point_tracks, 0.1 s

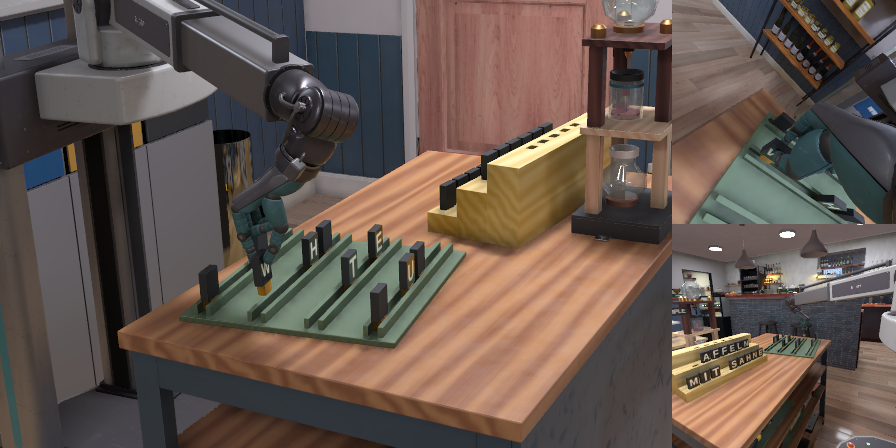R -102 45 1595, 10 95 31, -93 -2 37, 0, tips 16 42 121, 16 65 122, 7 33 74, -8 28 64, -17 31 57. Camera 664, -5 -94 -33
0: (253.0, 173.4, 1.558)
1: (269.4, 254.6, 1.591)
2: (256.7, 254.1, 1.599)
3: (0.016, 0.042, 0.121)
4: (0.016, 0.065, 0.122)
5: (0.007, 0.033, 0.074)
6: (-0.008, 0.028, 0.064)
7: (-0.017, 0.031, 0.057)

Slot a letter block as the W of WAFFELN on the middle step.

0: (261.1, 131.8, 1.555)
1: (277.9, 213.7, 1.590)
2: (264.7, 213.7, 1.596)
3: (0.017, 0.055, 0.115)
4: (0.017, 0.052, 0.119)
5: (0.007, 0.033, 0.071)
6: (-0.008, 0.028, 0.063)
